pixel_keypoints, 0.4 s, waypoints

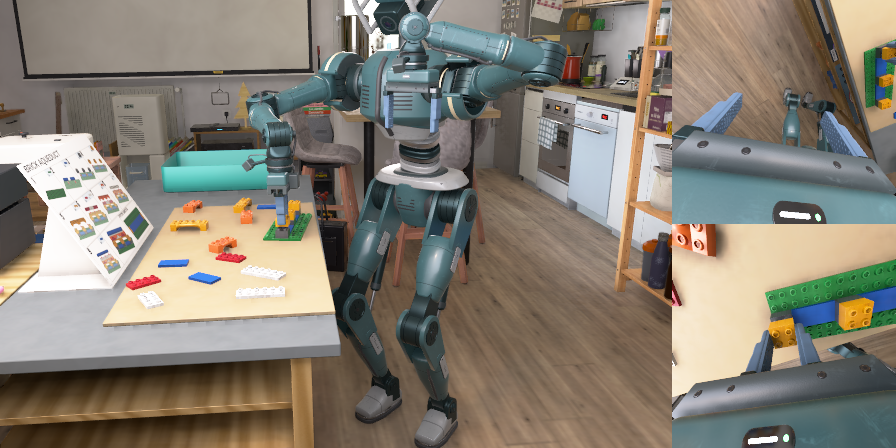R -133 -15 1532, 3 96 28, 9 -28 96, 31. L 169 -223 1375, 1 96 29, -76 -18 62, 110. Base. Camera 487, -2 -96 -29

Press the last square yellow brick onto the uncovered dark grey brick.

R443423501446495511446491492 B500500500
